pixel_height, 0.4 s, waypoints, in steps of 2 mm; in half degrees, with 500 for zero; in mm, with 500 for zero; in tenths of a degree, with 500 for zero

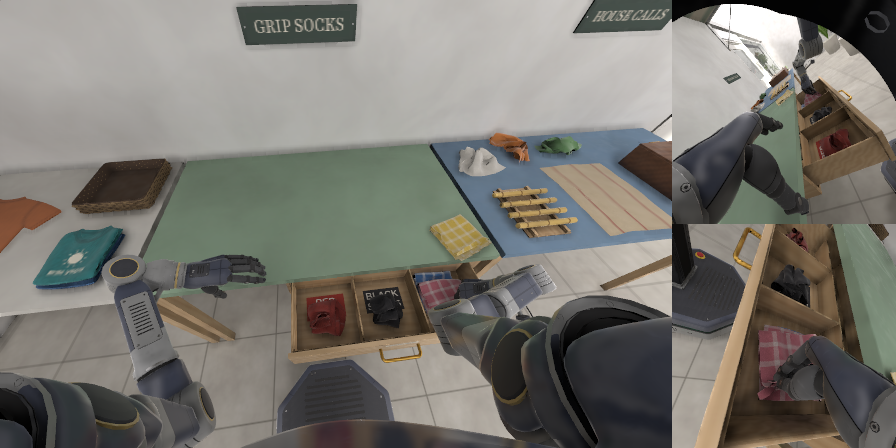R 447 782 252, 18 98 -4, -95 18 25, 0, tips 13 43 124, 21 48 125, 4 51 125, -12 46 122, -28 49 109. L -248 574 235, 41 91 11, -88 42 -22, 96, tips 15 18 120, 21 -108 123, 4 -112 122, -12 -113 118, -28 -110 98. Base. Camera 1492, 0 79 61, 100 0 0

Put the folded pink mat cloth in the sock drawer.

R466305354500499499500t506532483i497483491m501490495r500501500l501500500 Lt500500500i500496497m500500500r500500500l500500500 B500500500
